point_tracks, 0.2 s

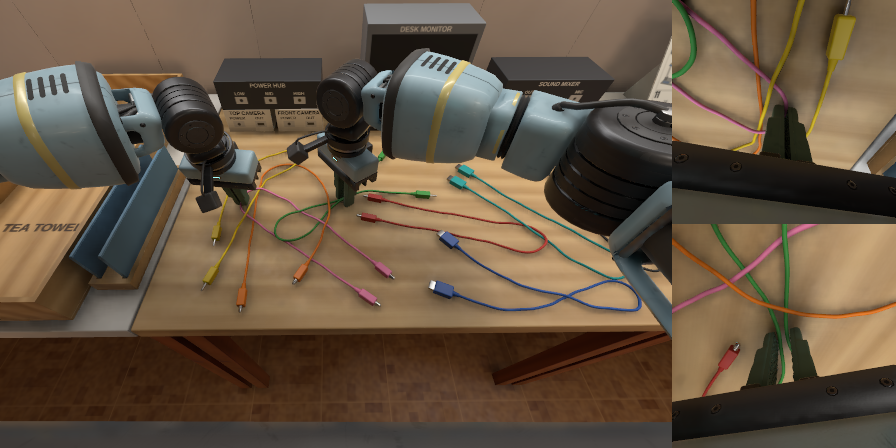R 18 -54 564, 0 60 80, -58 -65 49, 15. L -184 -51 556, 2 42 91, -99 -10 7, 2. Base. Head 0 53. Camera 429, 0 -60 -80
0: (345.8, 145.2, 0.468)
1: (349.4, 200.8, 0.555)
2: (338.6, 189.9, 0.572)
10: (215.3, 158.3, 0.447)
11: (234.6, 196.4, 0.557)
12: (245.8, 197.4, 0.555)
base: (0.000, 0.000, 0.000)
head: (0.001, 0.924)

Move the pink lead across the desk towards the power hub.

0: (345.8, 145.7, 0.469)
1: (347.0, 198.7, 0.560)
2: (341.0, 192.6, 0.570)
10: (215.1, 158.2, 0.447)
11: (234.9, 196.4, 0.557)
12: (245.1, 197.3, 0.556)
head: (0.001, 0.922)
